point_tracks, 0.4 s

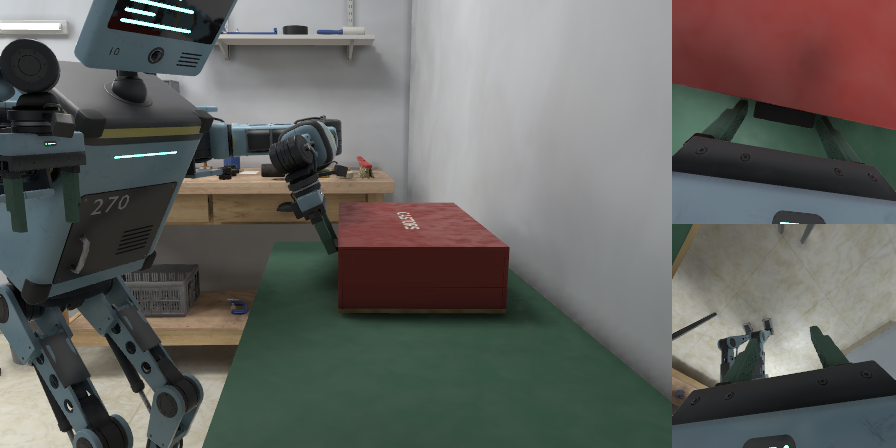R -412 -8 800, 0 98 19, -48 17 -86, 70. L -10 40 1222, 41 90 17, -1 19 -98, 96. Base. Camera 1150, 0 -98 -19
0: (37.3, 132.3, 0.777)
1: (73.8, 212.8, 0.839)
2: (15.1, 223.0, 0.761)
10: (307.2, 191.3, 1.201)
11: (329.8, 247.6, 1.165)
12: (330.7, 235.5, 1.278)
base: (0.000, 0.000, 0.000)

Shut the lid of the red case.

0: (37.2, 132.3, 0.777)
1: (73.8, 212.7, 0.839)
2: (15.0, 223.0, 0.761)
10: (302.6, 167.8, 1.191)
11: (324.2, 224.3, 1.155)
12: (325.5, 214.3, 1.269)
